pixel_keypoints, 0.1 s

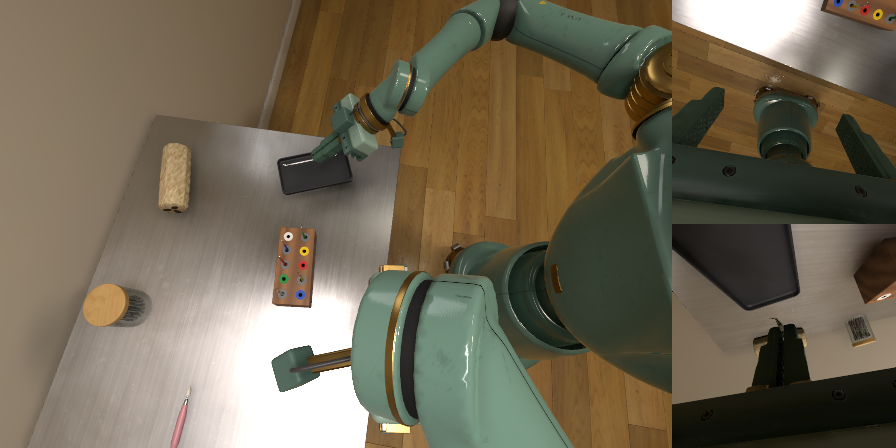R -34 -139 687, -71 41 57, 20 90 -39, 3. L 54 130 378, 2 31 95, 3 -95 31, 110. Camera 700, -2 -31 -95

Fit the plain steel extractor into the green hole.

R525342458479391466480400467 L565677500
